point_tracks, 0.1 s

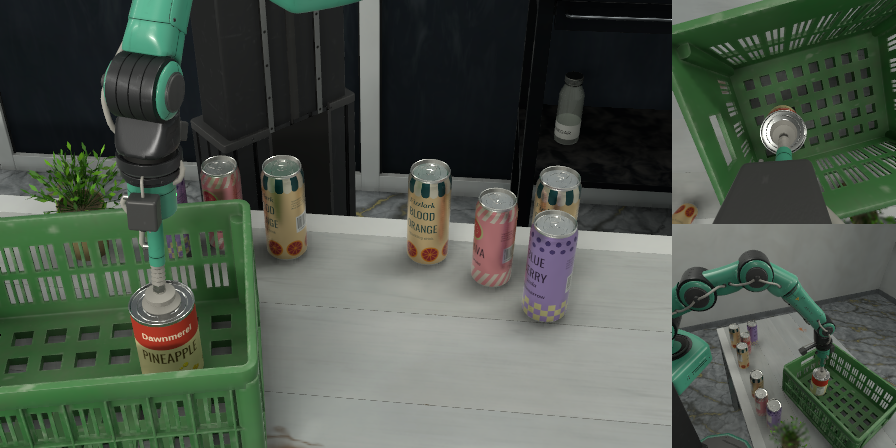R -203 96 1139, -3 86 51, -100 -7 6, 0. Camera 887, -3 -79 -61
0: (153.1, 216.2, 1.078)
1: (168.3, 306.3, 1.138)
2: (151.2, 305.0, 1.139)

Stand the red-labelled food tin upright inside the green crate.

0: (152.9, 216.3, 1.076)
1: (167.8, 306.9, 1.136)
2: (150.7, 305.6, 1.137)
